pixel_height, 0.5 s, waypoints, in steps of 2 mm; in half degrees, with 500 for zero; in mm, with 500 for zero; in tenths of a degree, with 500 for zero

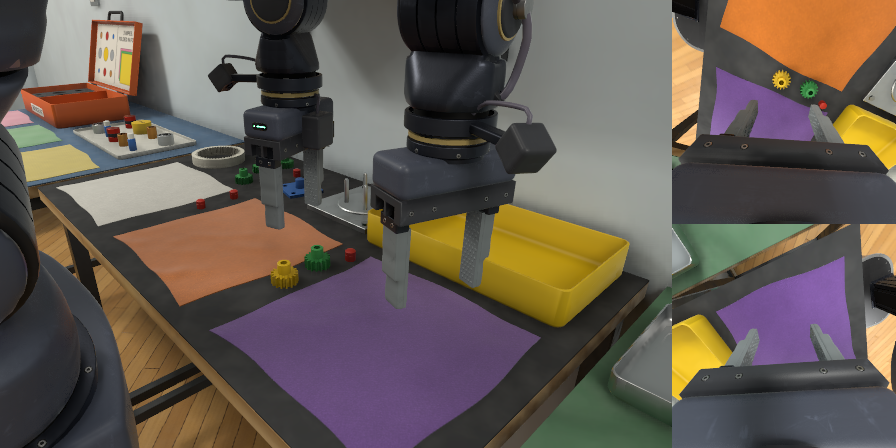R 87 224 371, 0 100 0, -90 0 -43, 70. L -50 217 533, 0 100 0, 49 0 87, 70. Base. Camera 1144, 0 41 91, 100 1 0

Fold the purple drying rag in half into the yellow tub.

R446329438500469500500 L318258438500534500500
